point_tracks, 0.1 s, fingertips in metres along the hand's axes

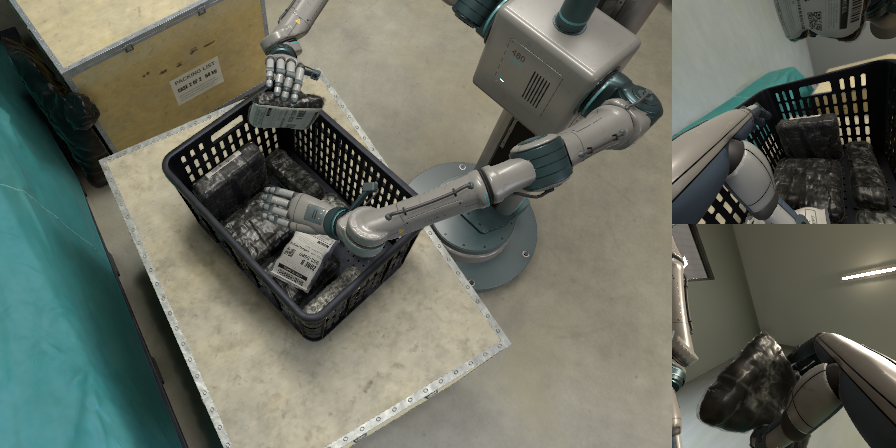R -98 -228 1033, -14 95 -28, 34 -22 -91, 81, tips 17 -6 122, 21 90 122, 3 88 123, -12 90 119, -28 85 105. L -73 -39 1156, -19 -3 98, 93 32 19, 93, tips 15 37 105, 21 -131 99, 4 -132 103, -13 -133 99, -32 -124 76. Camera 1256, 2 -43 -90
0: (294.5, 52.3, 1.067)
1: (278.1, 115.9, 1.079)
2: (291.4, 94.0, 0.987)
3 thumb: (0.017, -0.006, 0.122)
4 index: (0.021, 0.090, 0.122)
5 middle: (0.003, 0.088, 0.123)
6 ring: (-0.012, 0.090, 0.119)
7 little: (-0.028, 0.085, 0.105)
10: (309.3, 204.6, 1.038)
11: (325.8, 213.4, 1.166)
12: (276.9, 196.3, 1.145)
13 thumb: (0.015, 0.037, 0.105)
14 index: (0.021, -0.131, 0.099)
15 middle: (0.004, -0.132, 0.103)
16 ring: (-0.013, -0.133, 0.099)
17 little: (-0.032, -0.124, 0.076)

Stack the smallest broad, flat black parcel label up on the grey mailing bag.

0: (294.7, 52.1, 1.066)
1: (279.1, 114.2, 1.072)
2: (290.5, 95.5, 0.993)
3 thumb: (0.015, 0.010, 0.123)
4 index: (0.021, 0.083, 0.123)
5 middle: (0.004, 0.081, 0.122)
6 ring: (-0.013, 0.088, 0.120)
10: (310.0, 203.6, 1.025)
11: (325.6, 202.6, 1.155)
12: (275.6, 188.0, 1.126)
17 little: (-0.032, -0.124, 0.077)
